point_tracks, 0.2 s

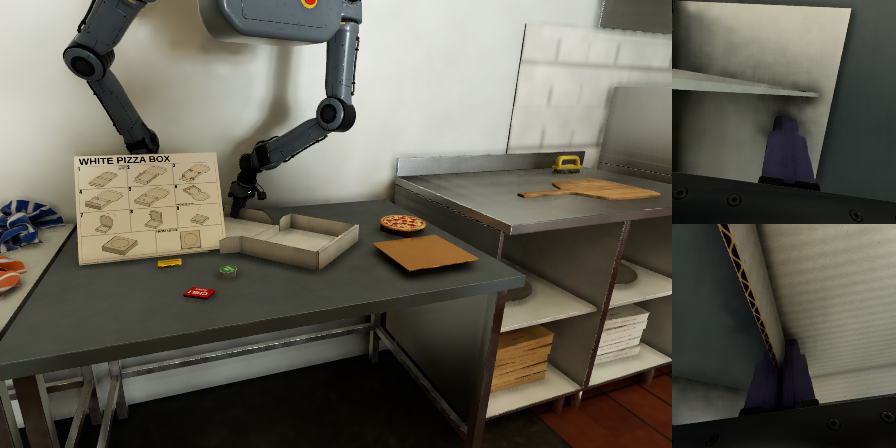R -365 -37 1498, -38 81 44, -43 27 -86, 7. L -623 28 1256, -14 99 -7, -33 2 95, 0. Base. Camera 461, 2 -95 -31
0: (243.9, 184.6, 1.445)
1: (237.1, 211.8, 1.510)
2: (232.3, 213.7, 1.486)
10: (137.6, 193.4, 1.264)
11: (131.2, 232.1, 1.265)
12: (130.3, 232.0, 1.246)
base: (0.000, 0.000, 0.000)

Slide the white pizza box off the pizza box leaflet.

0: (244.4, 185.4, 1.446)
1: (237.6, 213.1, 1.508)
2: (234.1, 214.5, 1.491)
10: (134.3, 193.9, 1.262)
11: (128.0, 232.6, 1.263)
12: (127.0, 232.6, 1.244)
